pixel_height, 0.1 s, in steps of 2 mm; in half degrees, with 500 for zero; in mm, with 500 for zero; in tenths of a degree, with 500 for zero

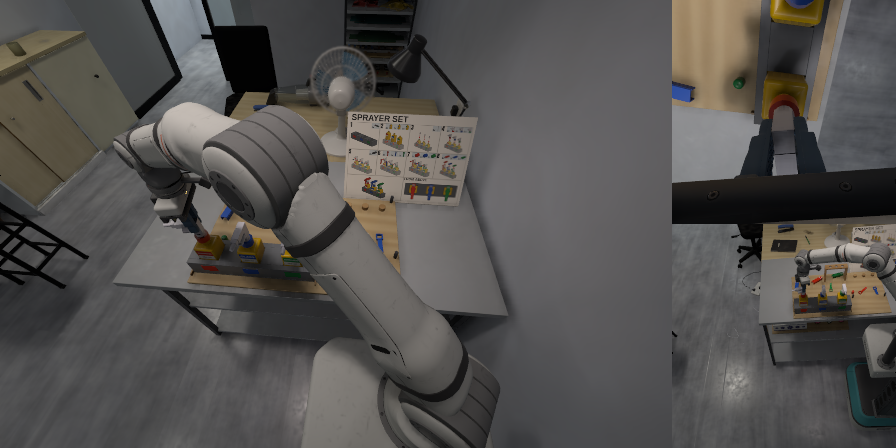R -356 514 411, 0 100 0, 13 0 -99, 17. Base. Camera 1489, 0 78 63, 100 0 0

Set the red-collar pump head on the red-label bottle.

R194223487500499500511
